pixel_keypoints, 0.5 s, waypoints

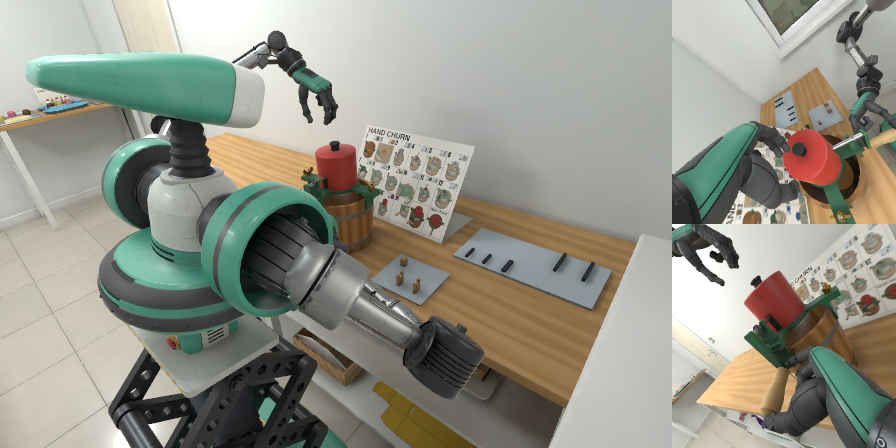R -86 -2 1017, -73 -8 68, 63 -46 62, 50, tips 16 5 125, 16 97 126, 6 45 63, -10 43 56, -22 42 51. L -49 -295 1049, 13 84 53, -86 -18 48, 43, tips 15 -18 124, 23 -75 125, 6 -76 126, -10 -40 66, -22 -39 59. Base. Camera 669, -9 -85 -52

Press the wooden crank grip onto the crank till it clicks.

R500501500461502503474490495t500544491i503453495m500500500r500500500l500500500 L475274501472341501492343497t500500500i500500500m500500500r500499500l500500500 B500500500
